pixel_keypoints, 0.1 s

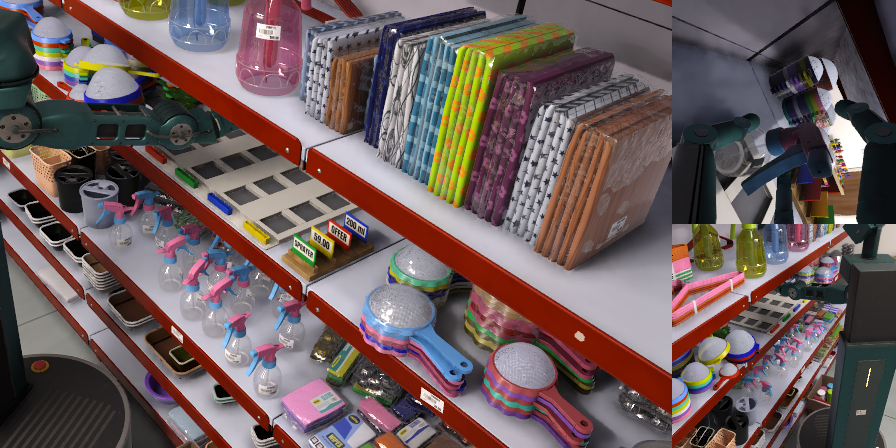R 68 -164 1773, 79 56 -23, -28 -1 -96, 86, tips 0 -41 152, 63 37 152, -35 20 153. Base. Camera 1315, 12 -82 -56

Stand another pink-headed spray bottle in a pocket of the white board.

R481345504525389505514382502t500500500i501500500m500500500 B500500500
